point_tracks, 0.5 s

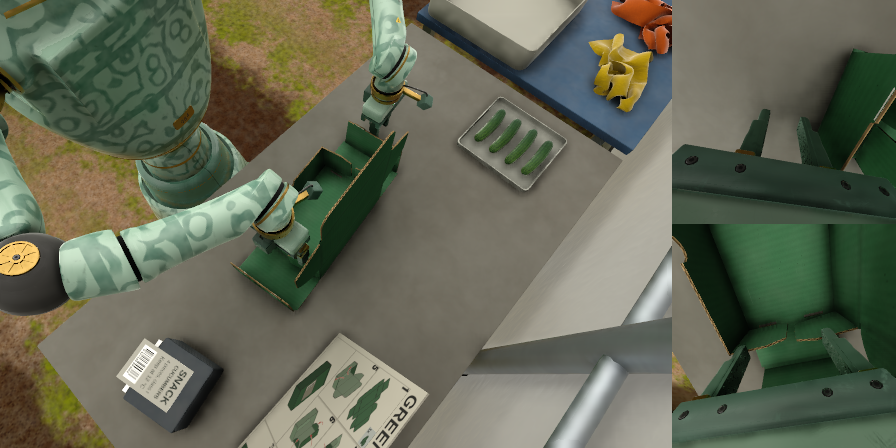R -106 40 762, -3 36 93, 81 55 -19, 92. L 103 -230 921, -2 37 93, -57 76 -31, 36. Base. Camera 813, 1 -36 -93
0: (273.9, 221.3, 0.650)
1: (259.5, 227.6, 0.773)
2: (303.9, 259.5, 0.751)
10: (384.9, 92.2, 0.809)
11: (371.8, 134.5, 0.912)
12: (384.3, 118.5, 0.929)
base: (0.000, 0.000, 0.000)

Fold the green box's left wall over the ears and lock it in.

0: (274.1, 223.7, 0.661)
1: (260.2, 229.7, 0.784)
2: (304.0, 261.4, 0.761)
10: (380.7, 110.0, 0.820)
11: (368.5, 150.0, 0.923)
12: (380.9, 133.9, 0.940)
